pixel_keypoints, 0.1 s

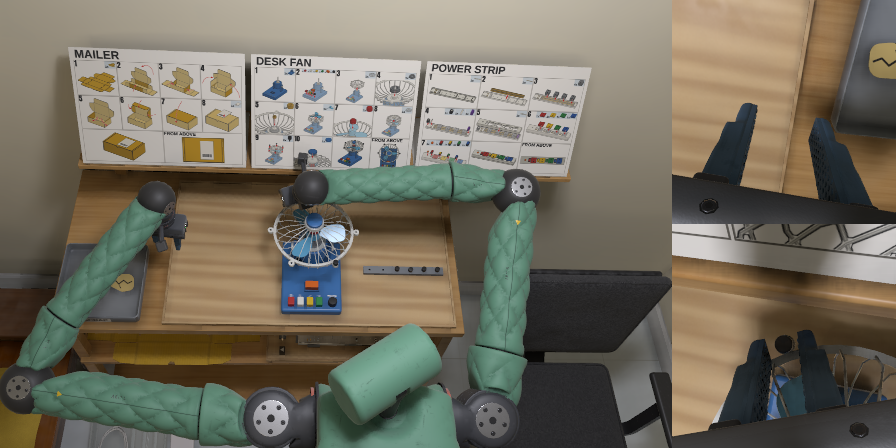R -113 -78 1864, -26 4 97, 92 -29 26, 21. L -438 52 1779, -7 53 85, -99 -11 -2, 40. Camera 1762, 7 -53 -85

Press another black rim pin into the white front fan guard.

R473446480457454481472449481 L326492500
